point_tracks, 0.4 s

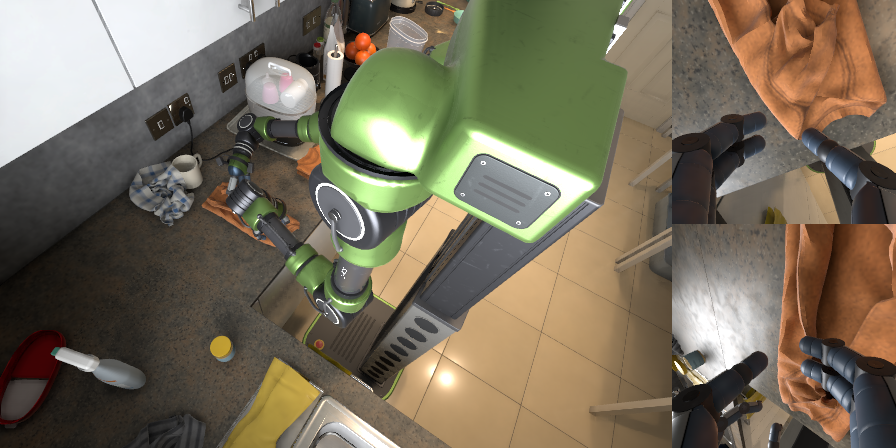R -321 -78 1101, -16 91 38, 23 -33 91, 28, tips 0 -23 146, 12 22 147, -12 22 147. L -207 23 1058, -20 48 85, 88 -29 37, 31, tips 0 25 146, 12 -24 147, -12 -24 147. Base. Camera 1903, 9 -54 -84
0: (238.9, 163.1, 1.056)
1: (233.1, 201.1, 1.079)
2: (240.4, 197.1, 1.123)
3: (0.000, -0.023, 0.146)
4: (0.012, 0.022, 0.147)
5: (-0.012, 0.022, 0.147)
10: (270.4, 210.7, 0.955)
11: (276.7, 227.8, 1.067)
12: (261.1, 232.7, 1.048)
13: (0.000, 0.025, 0.146)
14: (0.012, -0.024, 0.147)
15: (-0.012, -0.024, 0.147)
base: (0.000, 0.000, 0.000)

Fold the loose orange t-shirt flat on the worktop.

0: (241.7, 162.9, 1.048)
1: (236.1, 201.3, 1.069)
2: (243.3, 197.5, 1.113)
10: (263.3, 216.3, 0.934)
11: (270.0, 231.1, 1.049)
12: (256.0, 239.7, 1.026)
